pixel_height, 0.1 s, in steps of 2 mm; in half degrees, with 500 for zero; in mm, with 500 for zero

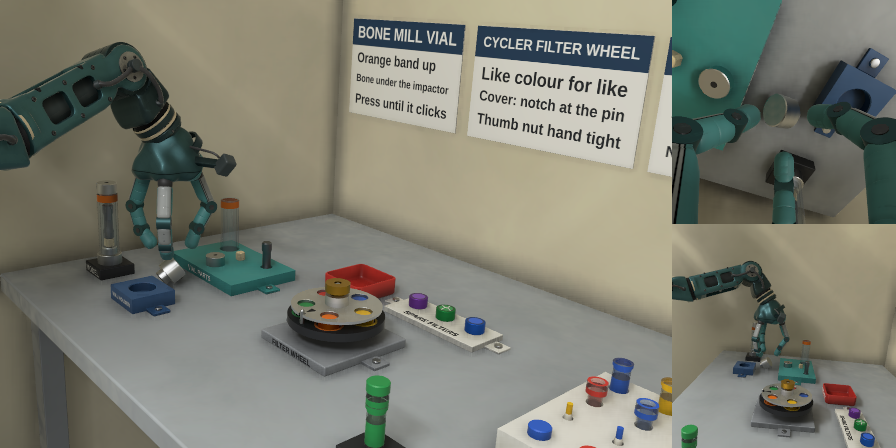R -217 318 959, 0 100 -1, -81 0 -59, 46, tips 0 -31 153, 27 16 153, -27 16 152. Camera 1230, 1 28 96, 100 -5 0

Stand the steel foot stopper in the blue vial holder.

R169240456500499500501t500500500i500500500m500500500
